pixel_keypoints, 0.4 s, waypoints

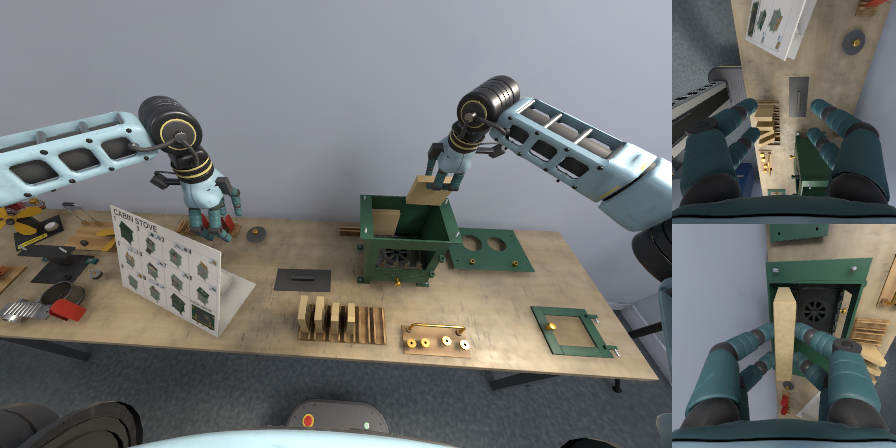R 250 -109 595, 2 39 92, -6 92 -38, 13, tips 19 -14 130, 19 15 131, -19 15 131, -19 -15 130. L -243 -3 524, 0 64 77, 6 -76 64, 55, tips 18 36 131, 19 -35 131, -19 -36 131, -19 36 131. Base. Camera 786, 0 -64 -77

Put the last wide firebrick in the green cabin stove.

R601456715585482672586491682t500521489i500468481m500467480r500532481 L365432499393480496383515504t500500500i500500500m500500500r500500500 B500500500
